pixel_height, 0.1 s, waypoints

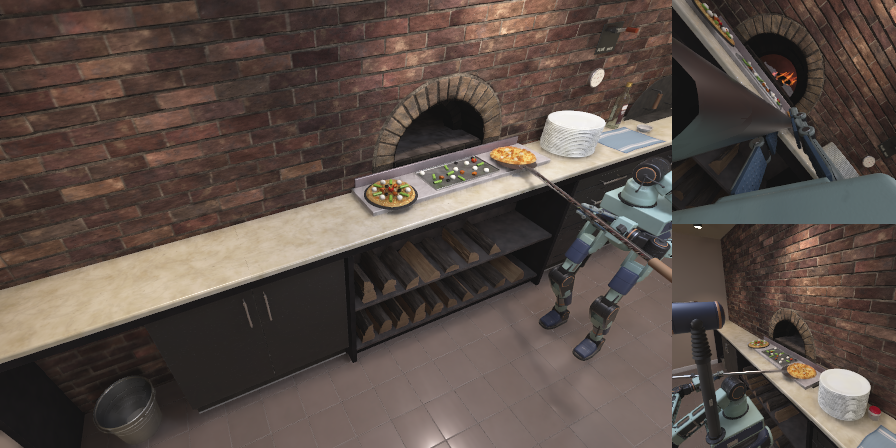R 1012 950 1294, -51 -8 85, 36 -92 13, 22. Base. Camera 1030, -3 60 80, 100 5 0

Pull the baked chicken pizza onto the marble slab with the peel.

R584207091496502509490 B500500500
